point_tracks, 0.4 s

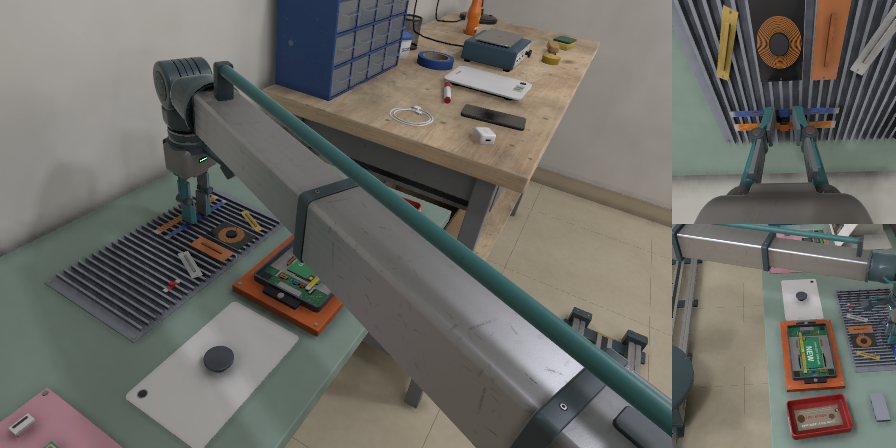R -247 -26 816, -10 80 59, -52 46 -72, 22. Camera 509, 10 -80 -58
0: (189.5, 147.5, 0.746)
1: (203.8, 203.4, 0.831)
2: (186.3, 213.8, 0.801)

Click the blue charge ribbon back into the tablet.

0: (189.9, 150.8, 0.749)
1: (202.0, 207.3, 0.831)
2: (188.9, 215.4, 0.808)
